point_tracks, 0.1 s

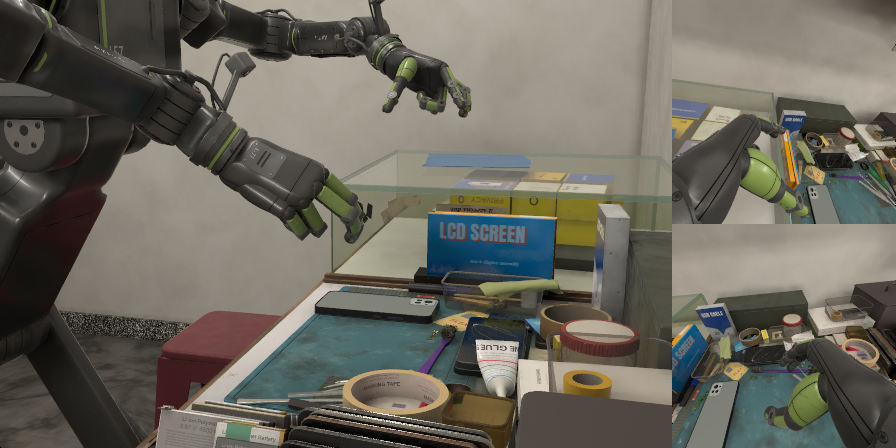R -12 0 878, 40 64 66, 79 11 -60, 60, tips 15 9 124, 24 85 125, 6 85 125, -10 40 66, -22 39 59. L 141 -186 1182, -9 79 -61, -99 -2 12, 96, tips 15 12 123, 23 -103 125, 6 -105 125, -10 -40 66, -21 -39 60. Base. Camera 349, -1 -98 -21
0: (278.4, 151.0, 0.799)
1: (298.5, 219.0, 0.902)
2: (352.5, 226.8, 0.854)
3: (0.015, 0.009, 0.124)
4: (0.024, 0.085, 0.125)
5: (0.006, 0.085, 0.125)
6: (-0.010, 0.040, 0.066)
7: (-0.022, 0.039, 0.059)
10: (425.5, 55.4, 1.255)
11: (387.7, 105.2, 1.189)
12: (461.9, 105.2, 1.175)
13: (0.015, 0.012, 0.123)
14: (0.023, -0.103, 0.125)
15: (0.006, -0.105, 0.125)
16: (-0.010, -0.040, 0.066)
17: (-0.021, -0.039, 0.060)
base: (0.000, 0.000, 0.000)

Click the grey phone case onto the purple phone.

done
